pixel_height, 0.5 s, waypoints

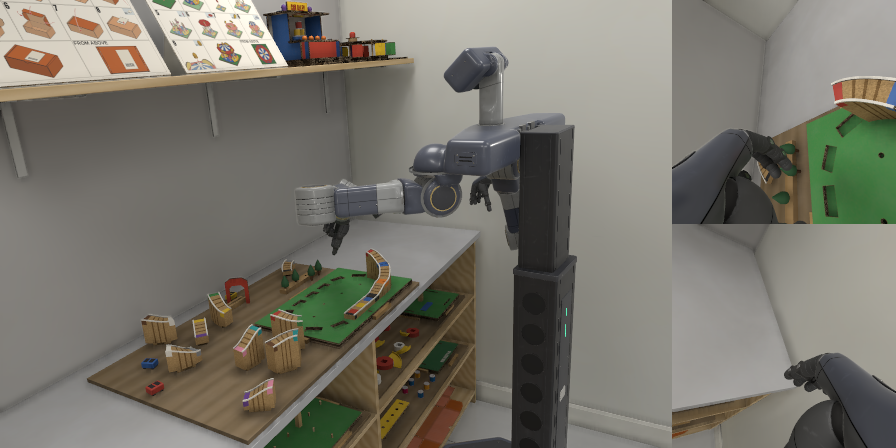R 512 553 1987, 1 100 0, -29 0 96, 96, tips 15 -12 123, 21 106 124, 4 106 125, -13 107 122, -28 104 102. L -44 553 1620, -34 94 2, -5 1 -100, 53, tips 15 -13 124, 24 -81 126, 7 -80 125, -10 -40 66, -21 -39 59. Base. Camera 725, -2 28 96, 100 8 0

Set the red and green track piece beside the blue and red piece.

R480204172 L317252170504434484501t500500500i499501500m500500500r500500500l500500500 B500500500
